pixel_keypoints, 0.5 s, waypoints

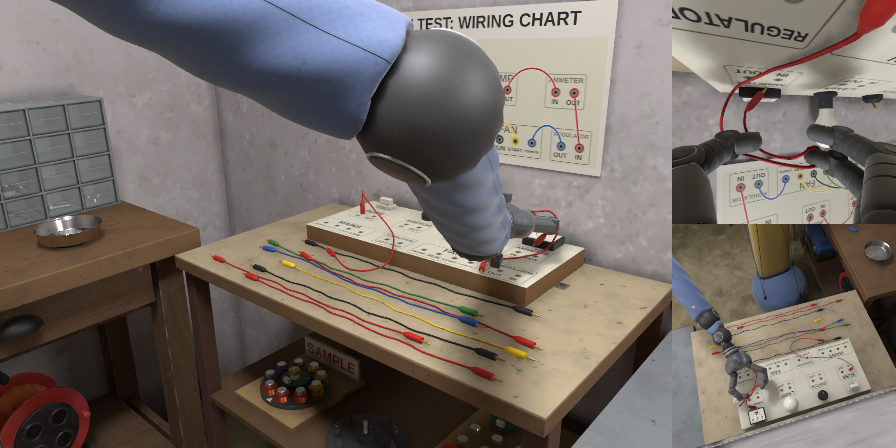R 361 -14 1176, 46 -6 89, -88 -19 44, 50, tips 0 -37 160, 15 35 162, -15 35 161. Base. Camera 496, -4 -95 -32

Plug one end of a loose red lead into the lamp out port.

R672489516701500514664487516t500500500i500500500m500500500 B500500500
